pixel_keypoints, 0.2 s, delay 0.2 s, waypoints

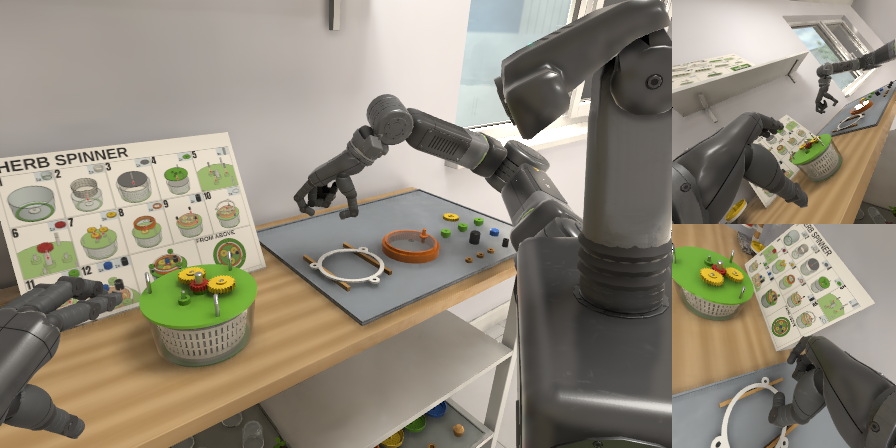R -17 -10 849, -3 92 40, -99 -9 14, 30, tips 16 16 107, 16 78 107, 6 44 74, -10 40 66, -21 39 60. L -231 127 409, 10 29 95, -12 95 -27, 96, tips 15 12 123, 21 -106 124, 4 -106 125, -13 -107 122, -28 -104 102. Base. Camera 467, 2 -91 -40

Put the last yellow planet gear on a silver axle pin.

R529401586538487579515482585t500500500i500499500m500500499r500500500l500500499 L144705499236802499270610500 B500500501
